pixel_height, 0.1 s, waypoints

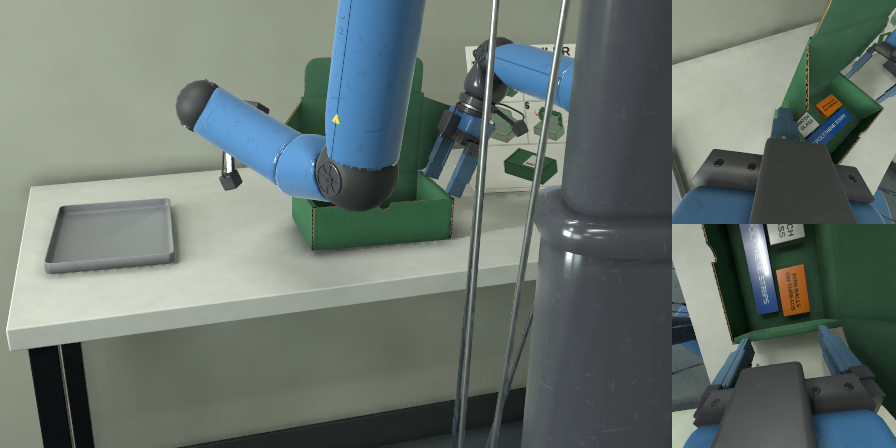R 187 454 1372, -38 92 -10, -25 0 97, 93. L -96 385 1332, 44 50 75, 86 0 -50, 0. Base. Camera 537, 0 36 93, 100 0 0

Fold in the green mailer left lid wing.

R444185072500501498501 L307148152498502501500 B500500500
